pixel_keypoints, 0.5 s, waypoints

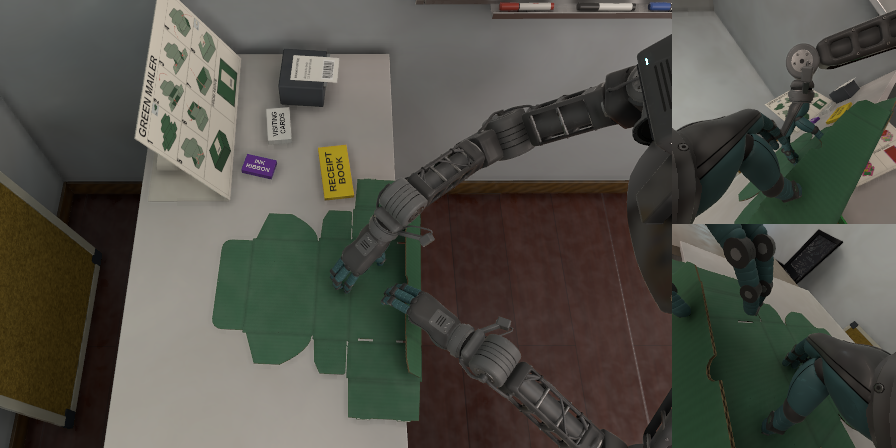R 57 111 1451, -1 45 89, -78 55 -29, 86, tips 16 -4 124, 21 94 126, 3 100 125, -12 99 121. L 141 166 1351, -48 1 88, 62 71 33, 63, tips 15 -9 125, 21 -87 125, 4 -87 125, -12 -87 122. Base. Camera 2147, 0 -44 -90

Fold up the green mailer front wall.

R529545511540562507512594512t500510501i500498500m501494500r500500500 L604630502578639501557601503t498494500i500500500m500500500r500500500 B500500500
